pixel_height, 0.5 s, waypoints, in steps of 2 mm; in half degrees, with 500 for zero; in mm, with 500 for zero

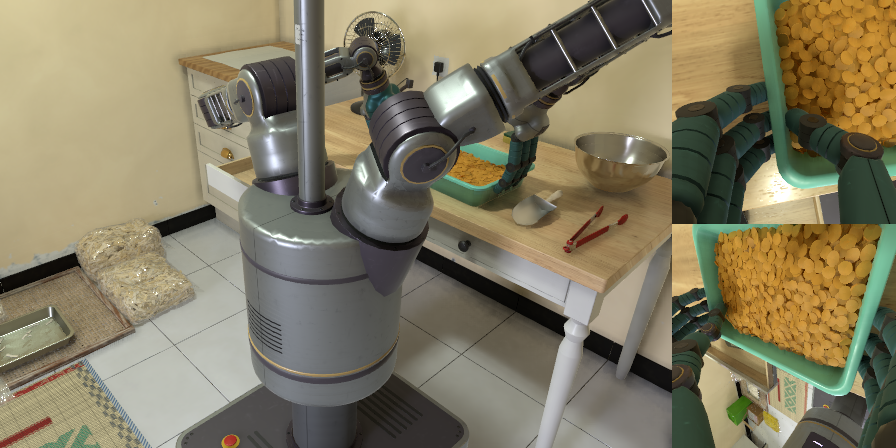R 422 582 1468, -37 80 47, 53 60 -60, 202, tips 0 -118 231, 37 121 232, 0 120 232, -37 119 232. L 212 659 1684, 38 90 21, 52 -2 -85, 0, tips 0 15 230, 37 -26 238, 0 -10 235, -37 -3 233. Camera 1491, 0 49 87, 100 0 0

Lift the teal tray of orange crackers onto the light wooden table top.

R480148455503500502493t500500500i500489504m500490504r500491503 L401148414502501498500t500485493i500520492m500516494r500509496
